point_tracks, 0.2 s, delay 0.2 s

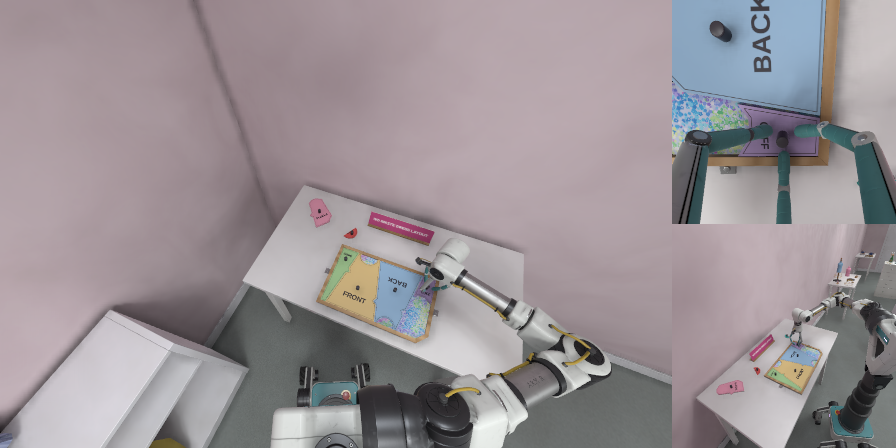R 380 258 1070, 1 57 82, 80 -50 33, 31, tips 0 -23 199, 19 11 199, -19 11 199. Base. Camera 1062, -1 -56 -83
0: (436.0, 273.6, 0.971)
1: (422.8, 289.1, 1.061)
2: (431.2, 281.9, 1.078)
3: (0.000, -0.023, 0.199)
4: (0.019, 0.011, 0.199)
5: (-0.019, 0.011, 0.199)
base: (0.000, 0.000, 0.000)

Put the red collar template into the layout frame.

0: (436.4, 272.5, 0.964)
1: (422.9, 288.3, 1.054)
2: (431.8, 280.8, 1.072)
5: (-0.021, 0.012, 0.200)
